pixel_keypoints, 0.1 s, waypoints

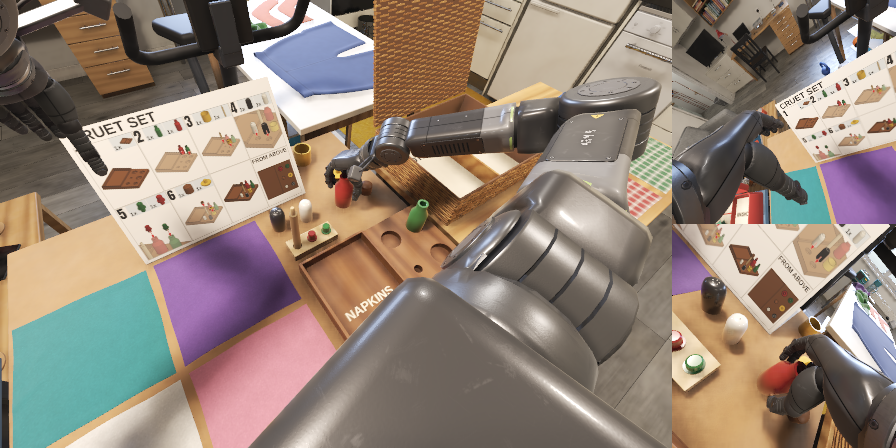R 20 -91 760, -3 60 80, -77 -52 36, 60, tips 15 10 125, 24 84 125, 7 84 125, -10 40 66, -21 39 60. L -346 -107 396, -3 60 80, 72 57 -40, 96, tips 15 12 123, 21 -106 124, 4 -106 125, -13 -107 122, -28 -104 102. Base. Head -46 52. Camera 609, 3 -60 -80

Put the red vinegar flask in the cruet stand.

R509392499518457502496437498t500502500i500497500m500498500r500500499l500500499 L169240498263413500232354499 B500500500 E501500
